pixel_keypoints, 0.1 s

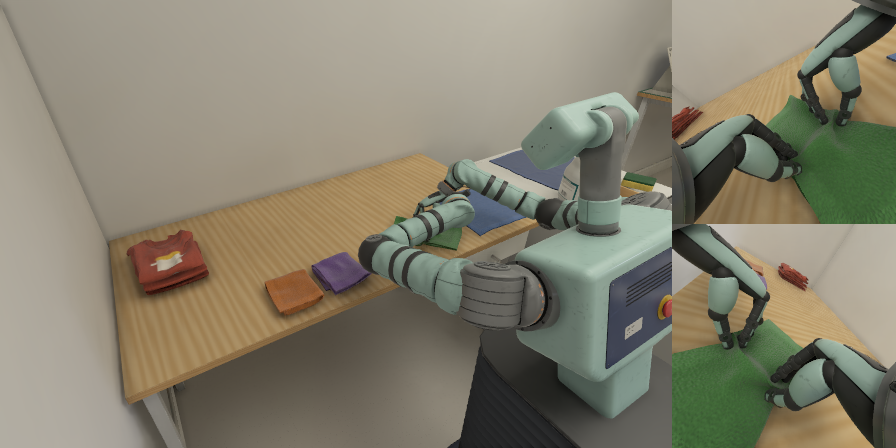R 301 1 1302, -3 95 31, -100 -5 6, 14, tips 14 23 105, 18 44 106, 4 56 105. L 277 43 1237, 14 66 73, 85 31 -44, 7, tips 14 -27 106, 19 -44 106, 4 -49 105. Base. Camera 1523, -4 -84 -55

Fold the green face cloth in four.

R593448502592500502586500502t503533485i497479489m500490496 L587481502589522503583519500t502476490i497515494m500509497 B500500500
